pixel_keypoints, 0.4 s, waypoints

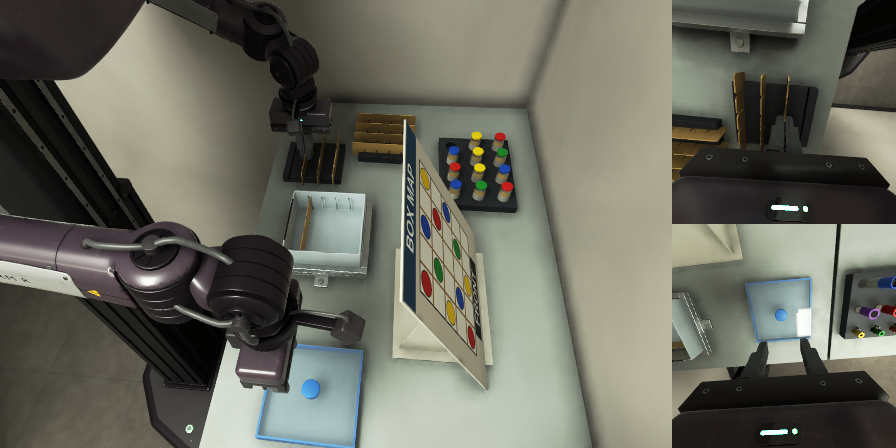R -65 173 580, 5 59 81, -11 81 -58, 46. L -60 -146 945, 5 59 80, -99 -6 11, 0. Base. Camera 708, -5 -59 -80

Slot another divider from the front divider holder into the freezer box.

L460287440462365446473365446 B500500500
